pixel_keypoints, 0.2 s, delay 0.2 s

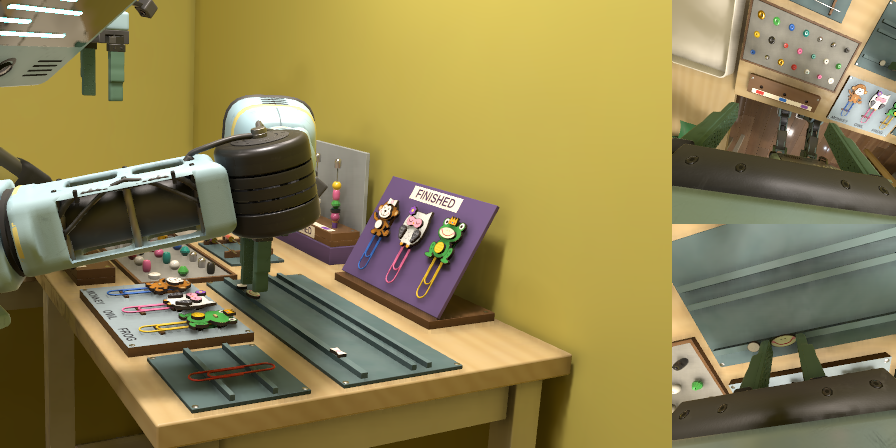R -115 78 1189, -6 98 20, 48 21 -85, 31. L -367 -209 1325, -5 98 20, 57 19 -80, 110. Base. Camera 346, 5 -98 -20

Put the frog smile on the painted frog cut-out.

R421456500410573503426589497 L266182500 B500500500
